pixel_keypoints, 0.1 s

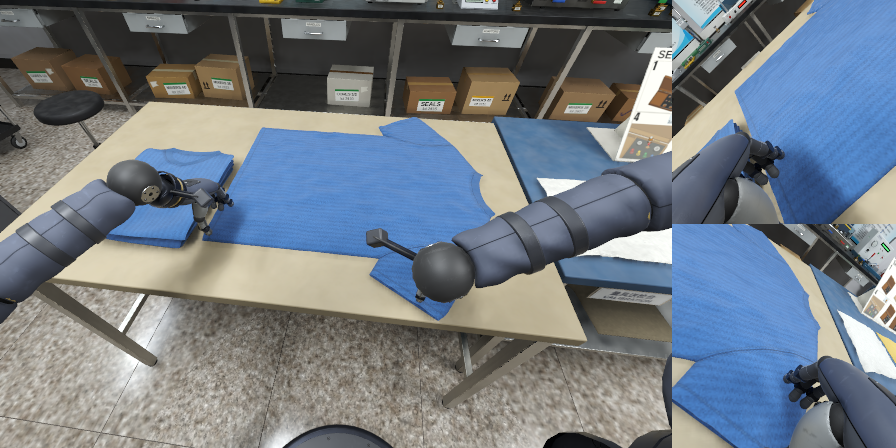R 180 113 571, 1 65 76, 57 -63 53, 68, tips 15 11 125, 21 103 125, 4 84 125, -12 82 122, -27 83 111. L -277 -13 682, 0 65 76, -26 74 -62, 67, tips 15 -11 125, 21 -103 125, 4 -84 125, -12 -82 122, -28 -83 109. Base. Head -7 49. Camera 549, 0 -66 -75

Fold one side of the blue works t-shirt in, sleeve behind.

R607535508582612510599567504t500502500i500501500m500495500r500495500l499499499 L362434508372512511389474504t500498500i500499500m500505500r500505500l500503500 B500500500 E500500
